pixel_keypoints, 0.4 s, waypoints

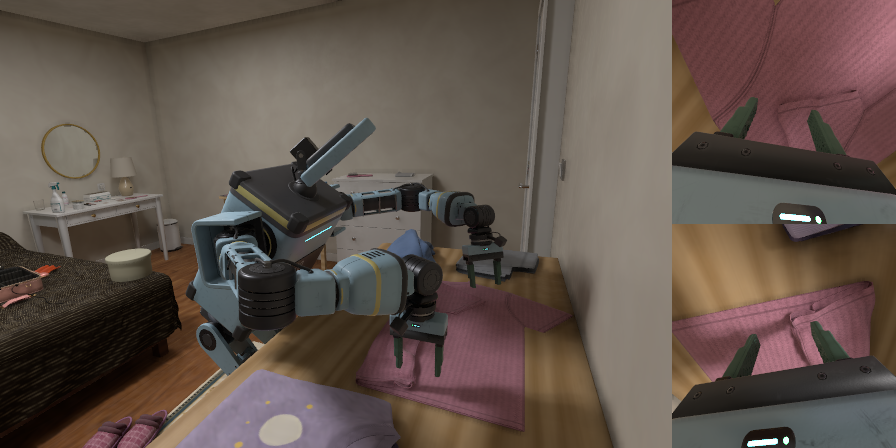R 177 303 798, 5 97 24, -91 -6 42, 72. L 469 182 1165, 11 99 3, -99 11 -8, 71. Base. Camera 1333, -4 -97 -24

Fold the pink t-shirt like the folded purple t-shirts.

R606639466625723469588712463 L660528489658589470678581488 B499500500
